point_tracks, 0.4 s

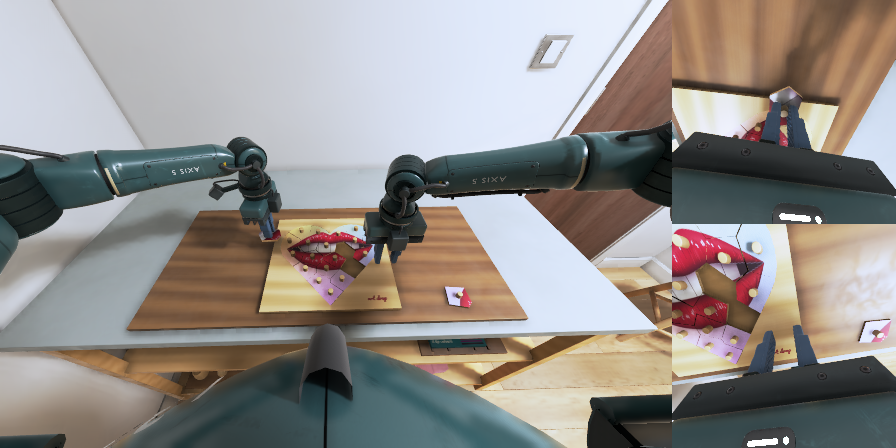R 113 75 509, 0 71 70, 100 -3 3, 27. L -175 17 584, 0 71 70, 8 -70 71, 11. Base. Camera 498, 0 -71 -70
0: (394.8, 217.5, 0.425)
1: (374.6, 256.5, 0.509)
2: (394.9, 255.8, 0.510)
10: (256.7, 192.2, 0.500)
11: (269.6, 225.3, 0.595)
12: (266.1, 233.8, 0.573)
base: (0.000, 0.000, 0.000)

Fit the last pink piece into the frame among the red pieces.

0: (450.0, 230.4, 0.402)
1: (419.6, 269.1, 0.485)
2: (440.6, 268.1, 0.487)
10: (305.2, 195.5, 0.491)
11: (311.6, 230.3, 0.581)
12: (307.8, 235.5, 0.568)
